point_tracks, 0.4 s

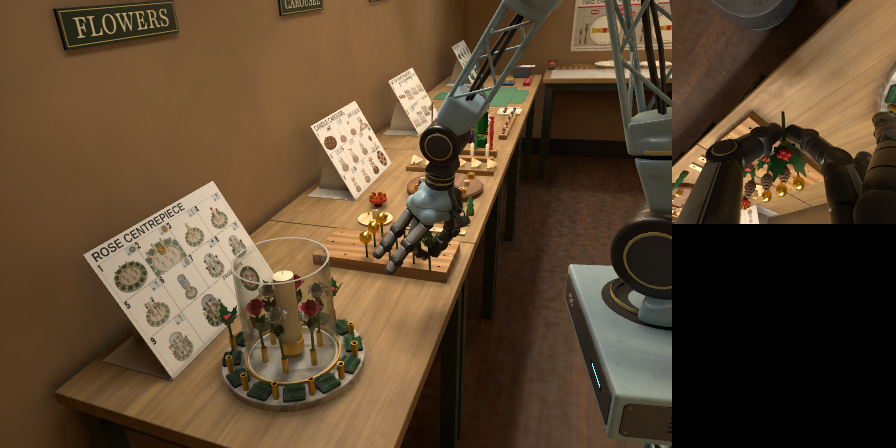R 211 59 1179, -1 81 58, -92 23 -33, 2, tips 0 -14 176, 30 116 164, 0 12 178, -30 114 166. Camera 692, -7 -91 -41
0: (434.8, 204.9, 1.109)
1: (432.8, 248.0, 1.183)
2: (424.2, 250.5, 1.175)
3: (0.000, -0.014, 0.176)
4: (0.030, 0.116, 0.164)
5: (0.000, 0.012, 0.178)
6: (-0.030, 0.114, 0.166)

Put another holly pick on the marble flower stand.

0: (421.4, 214.2, 1.036)
1: (415.8, 260.6, 1.108)
2: (409.5, 264.0, 1.096)
3: (0.000, -0.012, 0.175)
4: (0.030, 0.117, 0.163)
5: (0.000, 0.009, 0.177)
6: (-0.030, 0.119, 0.161)
